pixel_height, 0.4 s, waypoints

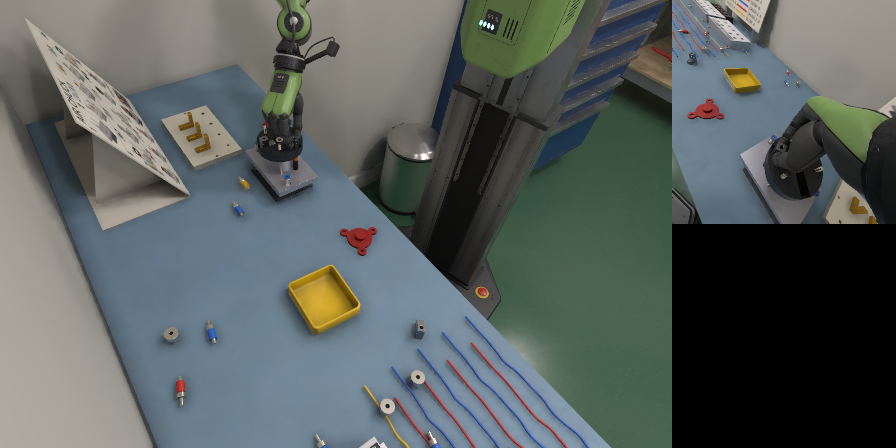R -58 622 763, 16 98 -8, -43 0 -90, 7, tips 16 30 124, 16 58 126, 7 45 63, -10 43 56. Base. Camera 758, 4 76 65, 100 -6 0

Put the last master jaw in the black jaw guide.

R291138136500501500506t499498500i499508500m500500505r500499506 B500500499
